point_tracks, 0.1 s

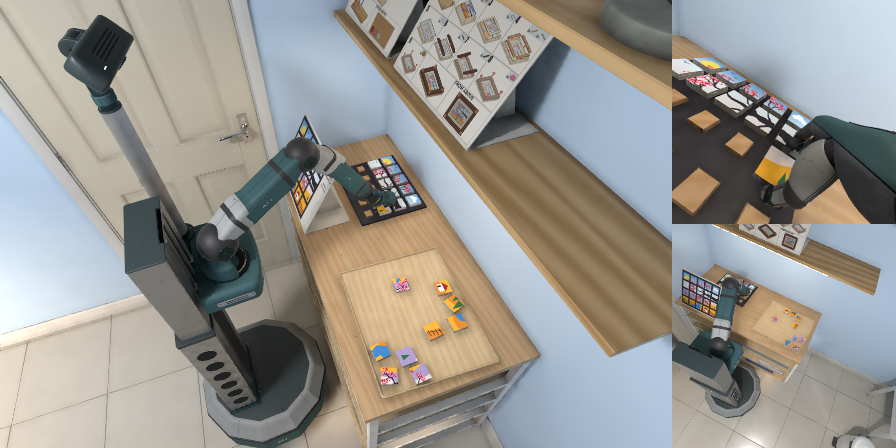R 193 -66 1619, -2 46 89, 94 -28 17, 33, tips 16 13 124, 15 78 126, 7 44 66. Base. Camera 1227, -6 -65 -76
0: (386.6, 190.9, 1.513)
1: (376.5, 208.5, 1.614)
2: (388.6, 204.9, 1.623)
3: (0.016, 0.013, 0.124)
4: (0.015, 0.078, 0.126)
5: (0.007, 0.044, 0.066)
base: (0.000, 0.000, 0.000)

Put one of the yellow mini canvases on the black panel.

0: (386.8, 191.5, 1.509)
1: (376.3, 209.2, 1.611)
2: (389.1, 205.4, 1.621)
3: (0.016, 0.011, 0.124)
4: (0.015, 0.079, 0.126)
5: (0.007, 0.044, 0.067)
